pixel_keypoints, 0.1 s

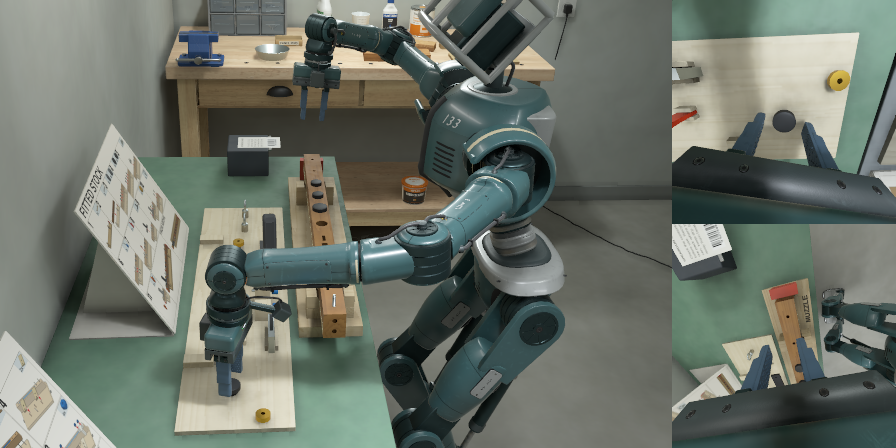R -57 -266 1901, -11 92 37, 99 7 12, 35. L -175 254 1293, -4 88 47, -18 46 -87, 52. Base. Camera 1733, 3 -88 -47

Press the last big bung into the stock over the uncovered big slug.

L393644503388753503401712503 B500500500
